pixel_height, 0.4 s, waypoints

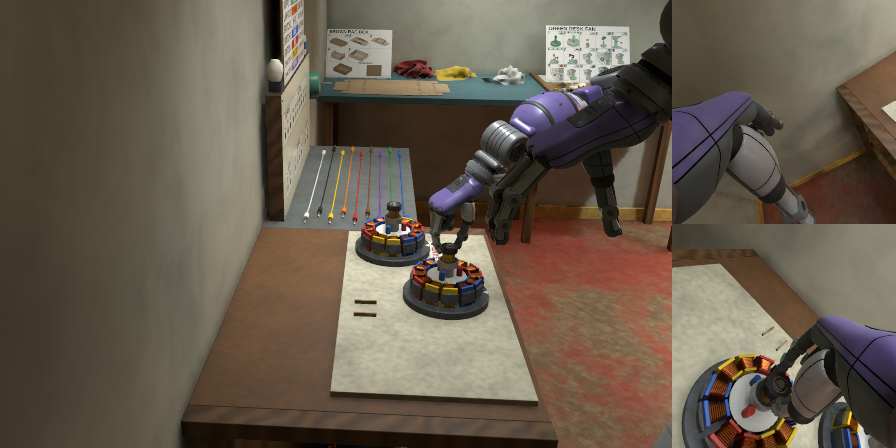R 225 555 1196, -1 100 0, -97 -1 -25, 14, tips 11 27 124, 21 67 126, 6 44 66, -10 42 58. L 225 269 629, 0 100 0, 100 0 0, 96, tips 15 12 123, 21 -106 124, 4 -106 125, -13 -107 122. Base. Camera 684, 0 39 92, 100 -1 0

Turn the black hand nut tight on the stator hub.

R448244129499514500486t513529490i499472489m500500497r500501497 L554225415 B500500500
